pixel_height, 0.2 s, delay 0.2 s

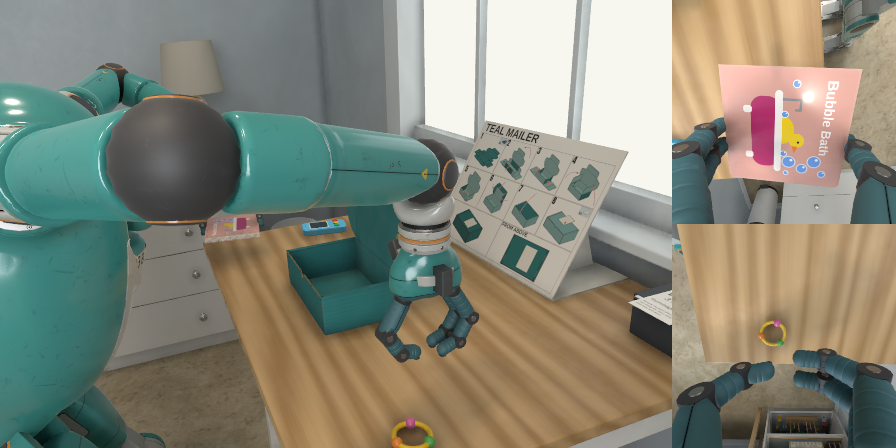R 86 398 593, 0 100 0, 91 0 40, 17, tips 0 -18 130, 12 16 131, -12 16 131. L -280 443 1253, 8 100 3, -99 8 -14, 118, tips 0 68 146, 12 -67 147, -12 -67 147. Base. Camera 524, -2 34 94, 100 7 0

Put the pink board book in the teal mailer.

R426353126t500500500i500500500m500500500 L254215122501554504485t500475503i500519503m500519503 B500500500
